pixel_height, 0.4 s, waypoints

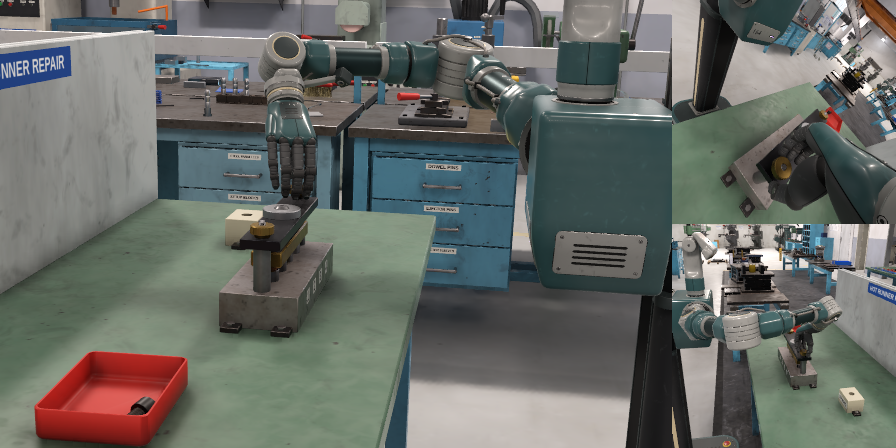R -51 306 1471, 0 100 -2, 21 -1 -98, 38, tips 15 20 124, 21 73 125, 4 74 126, -12 74 122, -28 76 109. Base. Camera 450, 1 24 97, 100 -2 0

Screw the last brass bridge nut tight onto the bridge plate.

R298187143500392501494t500505500i500497500m500495500r500495500l500496500 B500500500
